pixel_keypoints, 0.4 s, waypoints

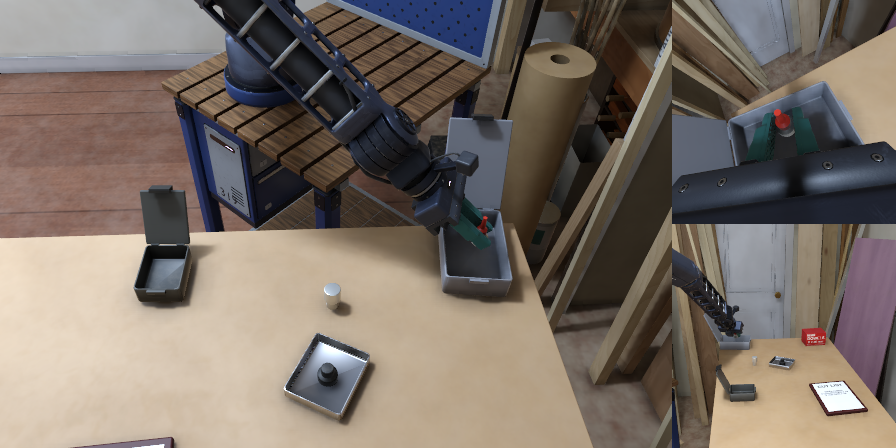R 227 15 893, 72 60 34, -26 70 -67, 22. Camera 718, 0 -69 -72

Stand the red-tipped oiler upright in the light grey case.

R590466531641524525639547532
